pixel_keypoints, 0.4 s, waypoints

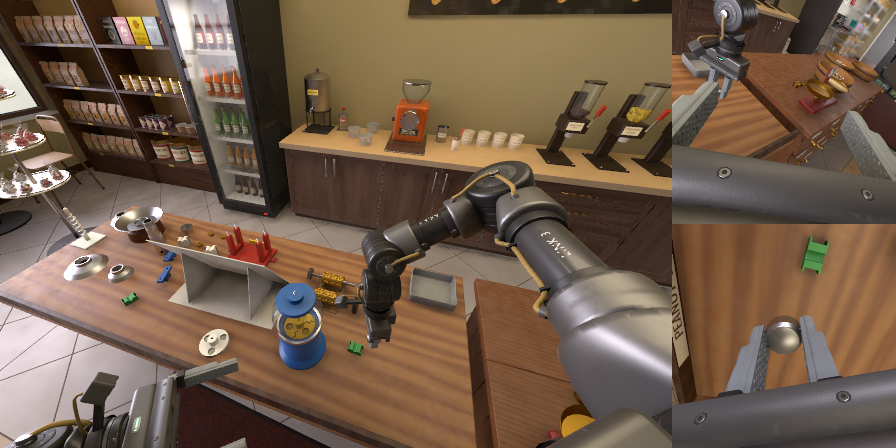R 96 296 688, 0 80 60, -7 -60 79, 29. L -145 251 369, 92 -14 37, 40 39 -83, 110. Base. Camera 818, 0 -79 -61

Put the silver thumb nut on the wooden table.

R547663578541705582544689559 L294822500 B500500500
